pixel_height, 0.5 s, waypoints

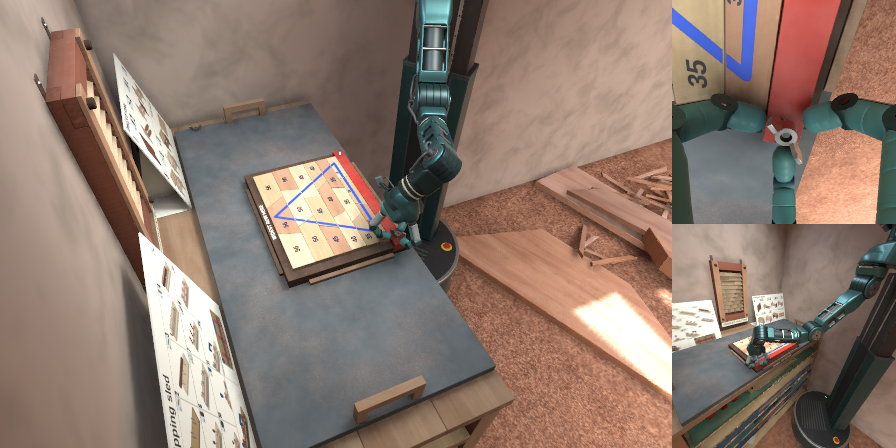R 157 812 734, 0 100 0, 100 0 5, 32, tips 0 -24 137, 21 12 136, -21 12 137. Base. Camera 872, 0 72 69, 100 -1 0

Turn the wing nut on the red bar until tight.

R397232078500501500516t500490503i509505503m491505504 B500500499
